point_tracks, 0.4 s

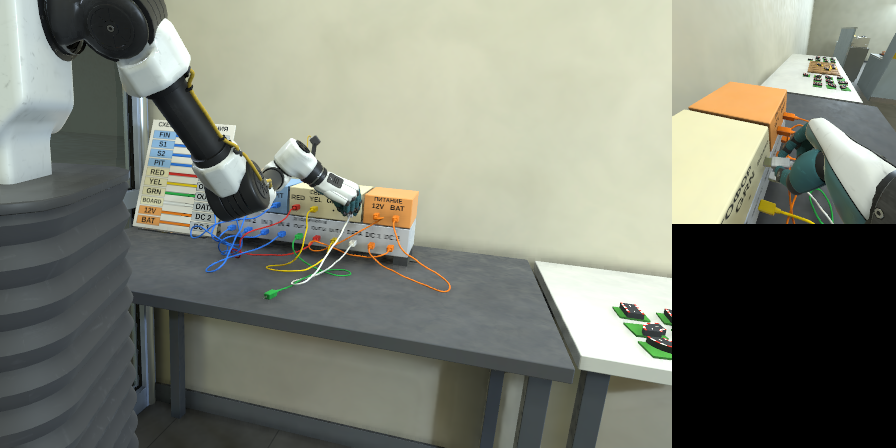R 36 -33 1256, 19 69 69, 95 6 -31, 2, tips 13 35 123, 16 60 125, 7 45 62, -10 43 56, -22 41 51. Base. Camera 395, 6 -97 -23
0: (340.6, 176.4, 1.173)
1: (344.6, 210.5, 1.260)
2: (352.6, 210.9, 1.253)
3: (0.013, 0.035, 0.123)
4: (0.016, 0.060, 0.125)
5: (0.007, 0.045, 0.062)
6: (-0.010, 0.043, 0.056)
7: (-0.022, 0.041, 0.051)
base: (0.000, 0.000, 0.000)

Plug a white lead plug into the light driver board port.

0: (340.5, 176.3, 1.173)
1: (344.9, 210.2, 1.260)
2: (352.1, 210.6, 1.254)
3: (0.021, 0.060, 0.113)
4: (0.020, 0.032, 0.112)
5: (0.006, 0.045, 0.062)
6: (-0.010, 0.043, 0.055)
